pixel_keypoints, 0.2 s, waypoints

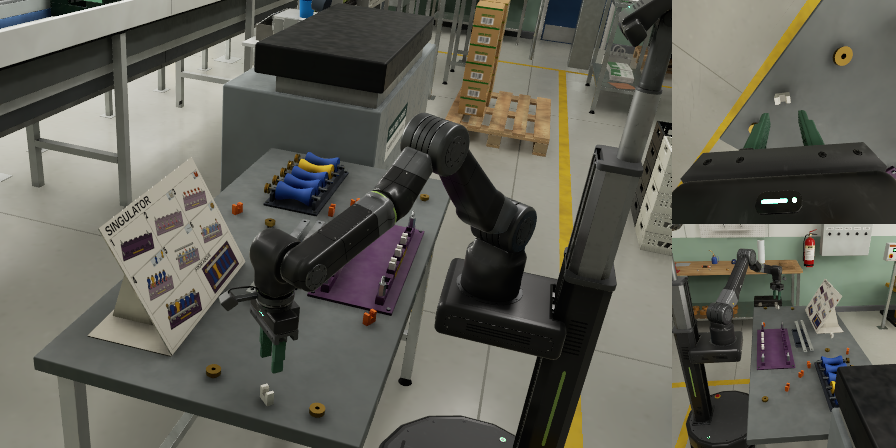R -120 250 1316, -8 89 45, -49 -43 76, 40. Base. Camera 916, 9 -89 -44

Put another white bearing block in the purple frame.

R436635506440729506425701505 B500500500
